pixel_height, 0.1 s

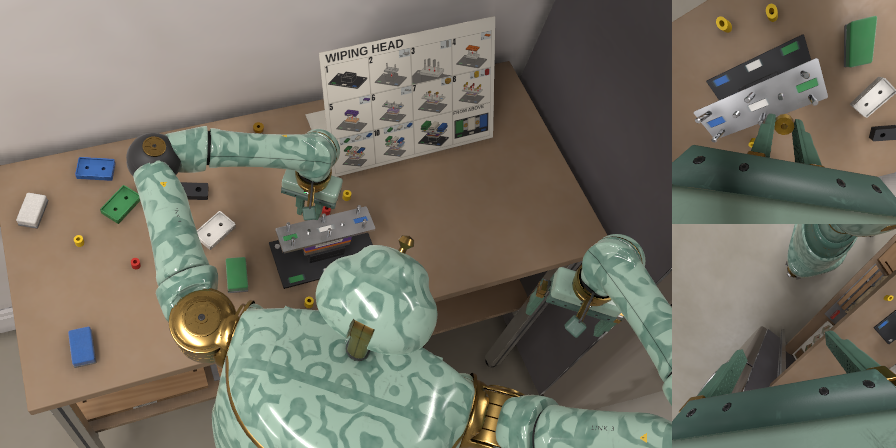R 508 1198 528, 0 100 0, -95 0 30, 110. L 72 1375 825, 0 100 1, -96 0 29, 25. Base. Camera 1506, 8 86 50, 100 -9 0

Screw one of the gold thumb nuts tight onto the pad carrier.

R564317307 L310221127499490499476 B500500500
